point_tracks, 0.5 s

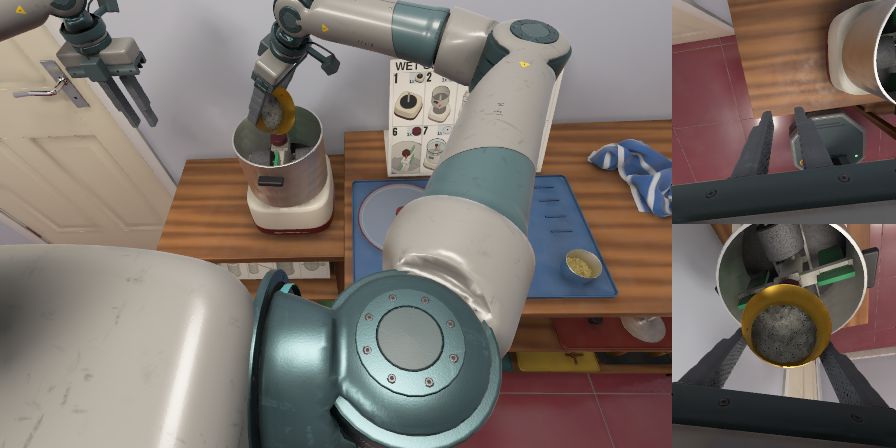R -154 -270 781, -38 29 88, -48 75 -45, 94. L -418 -226 756, 6 55 83, 100 -2 -6, 29. Base. Camera 767, -6 -55 -83
0: (279.2, 65.7, 0.675)
1: (280.3, 87.7, 0.807)
2: (251.3, 118.1, 0.755)
10: (108.6, 67.6, 0.656)
11: (153.0, 118.2, 0.754)
12: (131.3, 119.1, 0.757)
base: (0.000, 0.000, 0.000)

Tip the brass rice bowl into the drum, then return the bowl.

0: (303.1, 82.1, 0.680)
1: (286.8, 91.3, 0.799)
2: (260.8, 119.3, 0.751)
10: (108.9, 67.6, 0.655)
11: (153.2, 118.1, 0.754)
12: (131.5, 119.1, 0.757)
